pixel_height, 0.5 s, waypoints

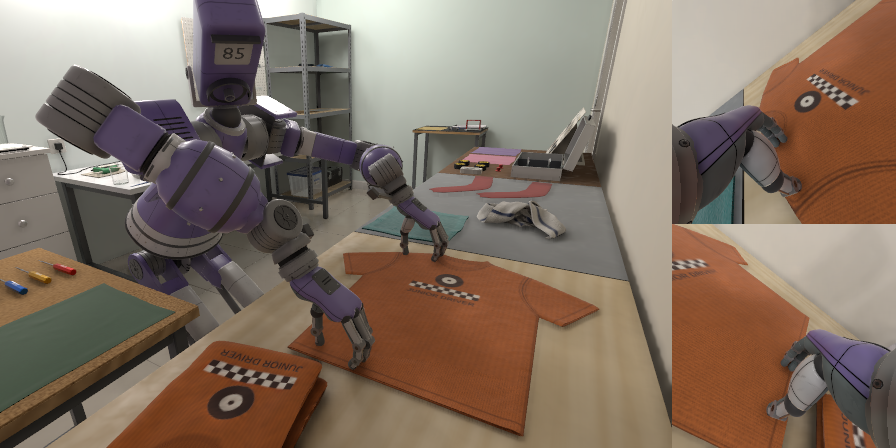R -3 399 518, 0 100 0, 87 0 -50, 60, tips 15 10 125, 21 84 126, 4 85 125, -12 85 122. L 202 399 873, 0 100 0, -87 0 50, 59, tips 15 -10 125, 21 -84 126, 4 -84 125, -12 -85 122. Base. Camera 418, -1 34 94, 100 2 0

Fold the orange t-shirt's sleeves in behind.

R339347012500500500501t500500500i500500500m500499500r500500500 L419255011500500500500t500501500i500500500m500500500r500500500 B500500500
